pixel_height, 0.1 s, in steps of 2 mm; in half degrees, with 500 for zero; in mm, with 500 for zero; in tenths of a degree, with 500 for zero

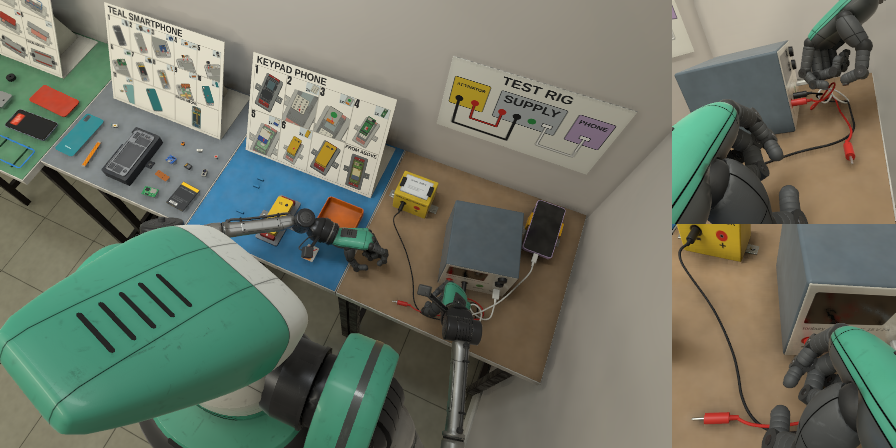R 188 1119 343, -40 91 13, 60 15 79, 8, tips 18 30 106, 18 64 108, 6 43 74, -10 40 66, -21 39 59. L 57 1139 439, 45 78 -45, -89 45 -10, 13, tips 17 -27 107, 17 -67 108, 6 -43 73, -10 -40 66, -22 -39 59. Base. Camera 1988, -3 89 45, 100 4 0

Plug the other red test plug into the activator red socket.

R427300433507484491499t500500500i500500500m500500500r500500500l500500500 L373267425500500500501t500500500i500500499m500500500r500500499l500500500 B500500500
